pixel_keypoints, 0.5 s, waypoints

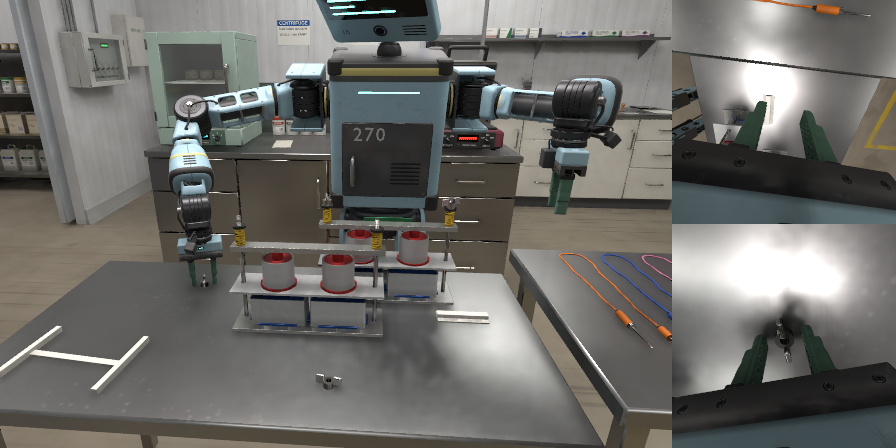R -362 154 1212, 0 94 35, -96 9 -25, 42. L 455 -40 904, 0 94 35, -19 35 -92, 42. Base. Camera 587, 0 -94 -35

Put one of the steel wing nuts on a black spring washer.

R364523501373582497364584505 L729383500 B500500500
